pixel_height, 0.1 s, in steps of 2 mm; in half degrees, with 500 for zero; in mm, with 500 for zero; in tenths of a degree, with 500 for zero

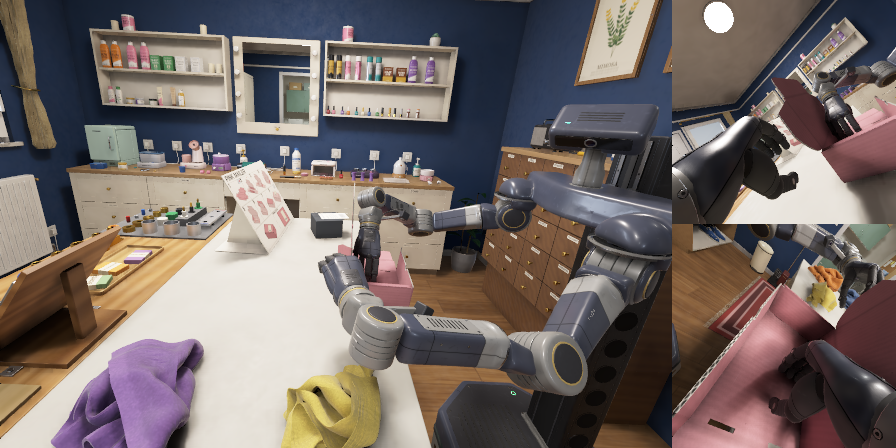R 123 433 829, 0 100 0, -11 0 -99, 39, tips 15 19 125, 22 74 126, 4 72 125, -12 73 122, -27 75 109. L 28 330 595, -18 64 74, 15 77 -62, 36, tips 15 -21 124, 21 -72 126, 3 -72 125, -12 -73 122, -27 -75 109. Base. Camera 1251, 1 32 95, 100 -5 0

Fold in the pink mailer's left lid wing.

R369279403501500500500t500500500i500501501m500500500r500500500l500500500 L344277460500501500499t500501500i500499500m500499500l500500500 B500500500
